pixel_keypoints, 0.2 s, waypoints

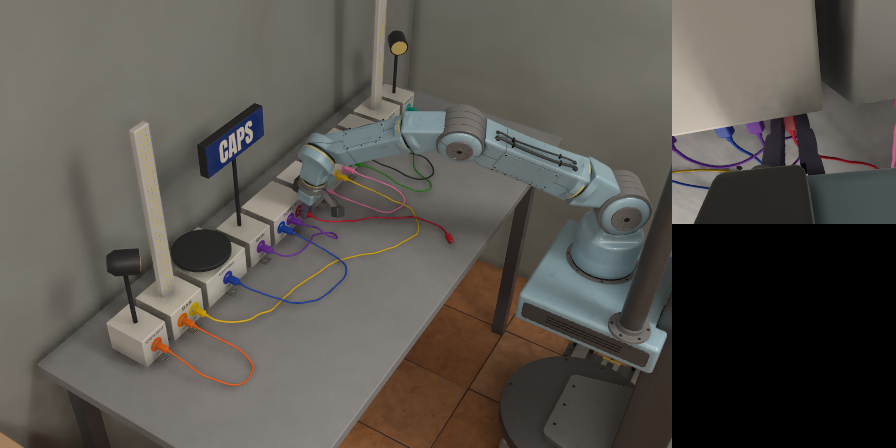R -75 -28 1970, -21 67 71, 54 -53 66, 11. Base. Camera 1286, 1 -77 -64

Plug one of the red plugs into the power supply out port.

R475427502462482504467476500 B500500500
